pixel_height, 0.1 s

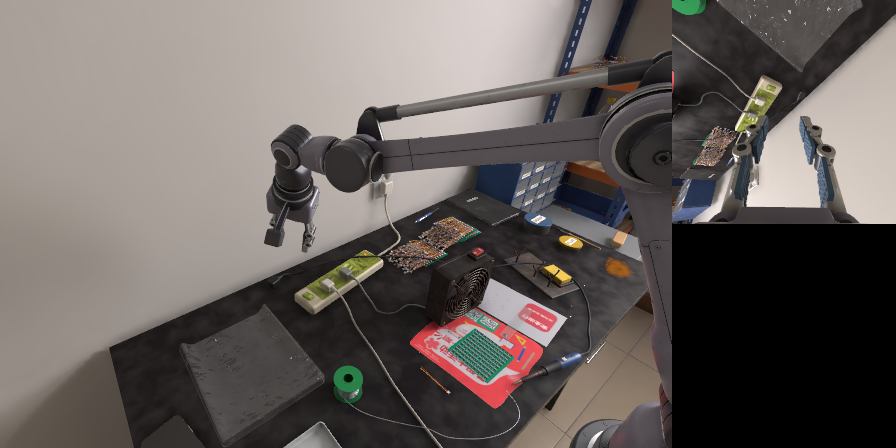R -83 399 571, -10 92 37, -95 -20 23, 42. Camera 658, 0 54 84, 100 0 0

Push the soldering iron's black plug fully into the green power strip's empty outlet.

R286245214491510507500
